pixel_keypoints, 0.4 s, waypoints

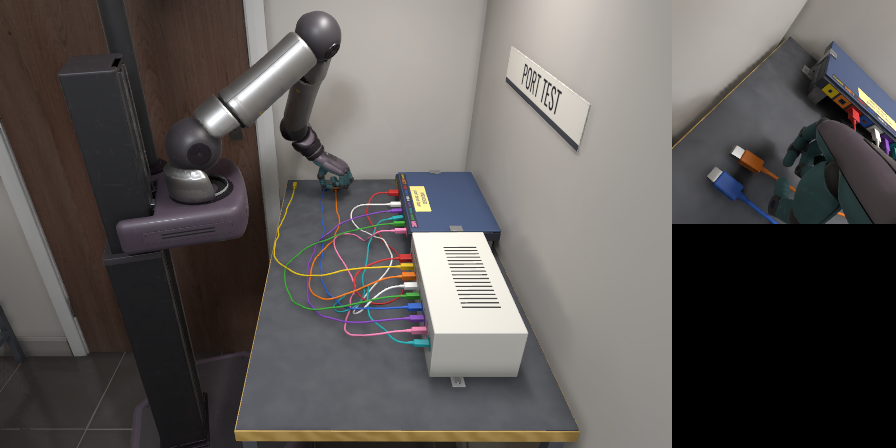R 0 -100 1482, 2 85 52, 100 -1 -1, 5, tips 18 32 106, 18 62 108, 6 43 74, -10 40 66, -21 39 60. Base. Camera 710, -1 -85 -52

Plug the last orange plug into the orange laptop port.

R498402516496456515501456515t500503500i501491500m500500500r500500500l500500500 B500500500
